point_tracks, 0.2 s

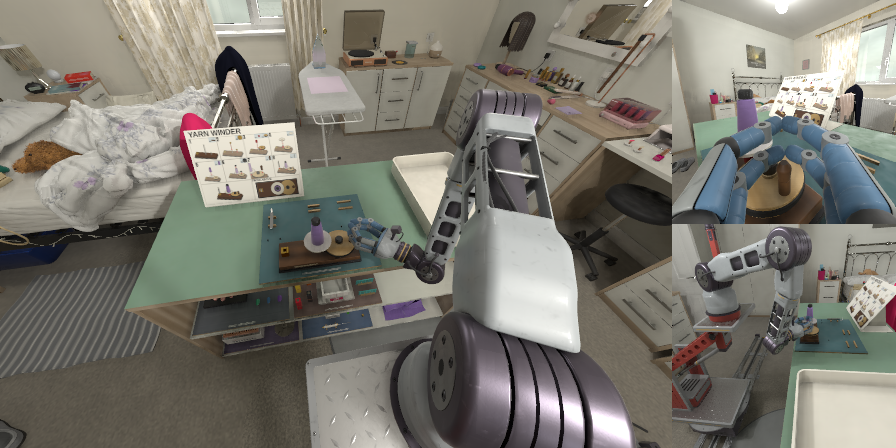R 53 12 704, -86 -43 26, 50 -66 56, 0, tips 18 -8 146, 18 5 146, -18 9 145, -18 -7 144. Base. Head -10 49. Camera 1456, 0 -66 -75
0: (387.2, 244.2, 0.673)
1: (350.5, 228.8, 0.699)
2: (353.4, 224.6, 0.710)
3: (0.018, -0.008, 0.146)
4: (0.018, 0.005, 0.146)
5: (-0.018, 0.009, 0.145)
6: (-0.018, -0.007, 0.144)
base: (0.000, 0.000, 0.000)
head: (-0.176, 0.855)

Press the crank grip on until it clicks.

0: (387.0, 246.1, 0.678)
1: (350.6, 230.8, 0.703)
2: (353.5, 226.6, 0.715)
3: (0.018, -0.007, 0.146)
4: (0.018, 0.006, 0.146)
5: (-0.018, 0.010, 0.147)
6: (-0.018, -0.009, 0.146)
head: (-0.176, 0.857)
